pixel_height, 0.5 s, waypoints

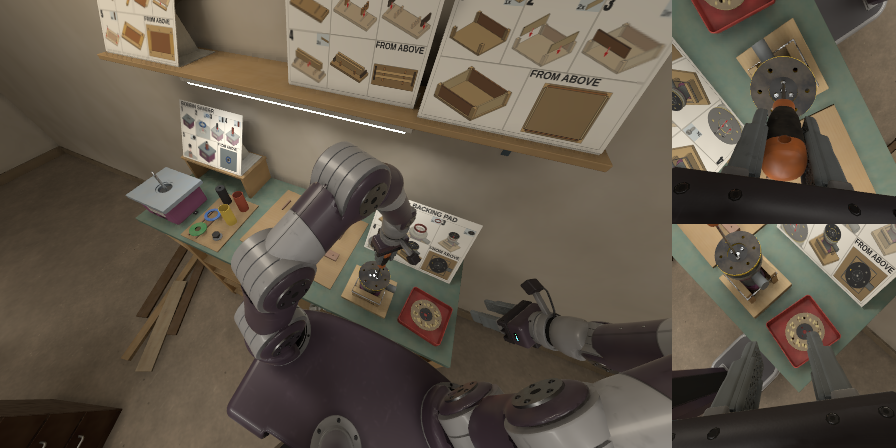R 380 595 171, -29 82 49, 87 1 50, 44. L 155 644 353, 1 100 1, -94 1 -35, 33. Base. Camera 975, 0 80 61, 100 0 0

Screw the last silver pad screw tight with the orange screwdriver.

R483310381 L384257331499371500468 B500500500
